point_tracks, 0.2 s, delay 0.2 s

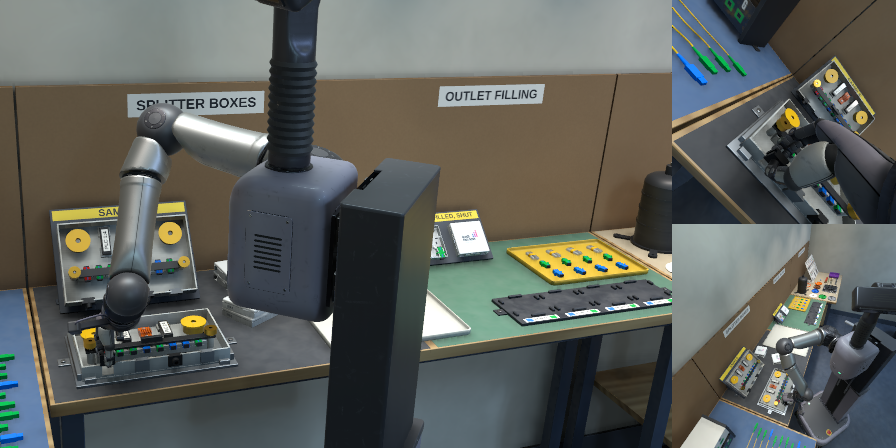R -405 234 1576, -11 91 40, -40 -41 82, 14, tips 13 25 104, 20 52 106, 5 51 105, -9 36 47. Base. Camera 857, 6 -93 -36
0: (106.8, 295.9, 1.529)
1: (107.8, 360.7, 1.562)
2: (104.2, 350.6, 1.590)
3: (0.013, 0.025, 0.104)
4: (0.020, 0.052, 0.106)
5: (0.005, 0.051, 0.105)
6: (-0.009, 0.036, 0.047)
base: (0.000, 0.000, 0.000)

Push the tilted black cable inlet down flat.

0: (106.8, 295.8, 1.531)
1: (107.1, 358.4, 1.570)
2: (105.0, 352.5, 1.586)
3: (0.014, 0.038, 0.101)
4: (0.019, 0.044, 0.103)
5: (0.005, 0.045, 0.103)
